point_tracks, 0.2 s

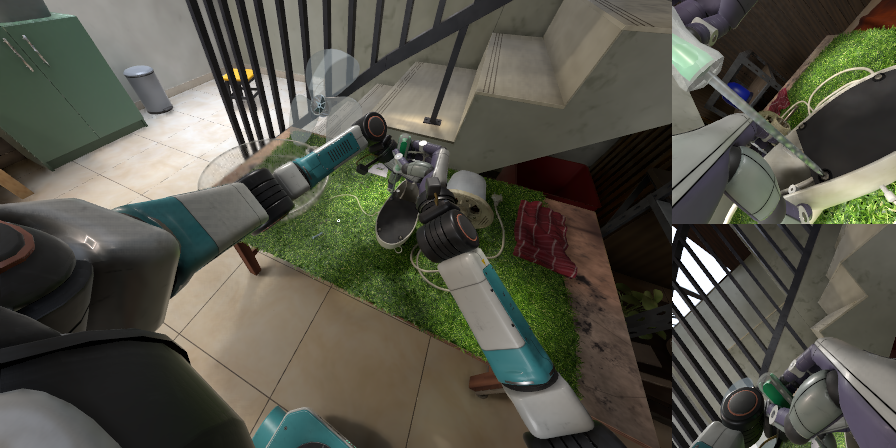R 147 -163 486, -59 -58 56, 77 -62 17, 17, tips 15 31 121, 21 63 123, 5 62 123, -13 60 119, -27 59 108. L 211 -88 656, 24 55 80, -89 -21 41, 71, tips 15 -6 122, 21 -96 121, 4 -88 123, -12 -87 120, -28 -88 105. Camera 544, 0 -64 -77
0: (451.6, 173.0, 0.418)
1: (396.7, 152.8, 0.483)
2: (409.0, 143.2, 0.489)
3: (0.015, 0.031, 0.121)
4: (0.021, 0.063, 0.123)
5: (0.005, 0.062, 0.123)
6: (-0.013, 0.060, 0.119)
7: (-0.027, 0.059, 0.108)
10: (408.1, 161.2, 0.560)
11: (391.7, 190.5, 0.675)
12: (423.5, 195.3, 0.638)
13: (0.015, -0.006, 0.122)
14: (0.021, -0.096, 0.121)
15: (0.004, -0.088, 0.123)
16: (-0.012, -0.087, 0.120)
17: (-0.028, -0.088, 0.105)

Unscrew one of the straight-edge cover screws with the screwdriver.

0: (439.2, 180.7, 0.413)
1: (398.2, 151.1, 0.486)
2: (407.4, 146.7, 0.488)
3: (0.014, 0.057, 0.110)
4: (0.021, 0.045, 0.118)
5: (0.005, 0.054, 0.120)
6: (-0.012, 0.057, 0.119)
10: (408.2, 161.4, 0.561)
11: (394.2, 191.0, 0.673)
12: (420.8, 194.9, 0.642)
13: (0.017, -0.021, 0.121)
14: (0.021, -0.091, 0.122)
15: (0.004, -0.081, 0.123)
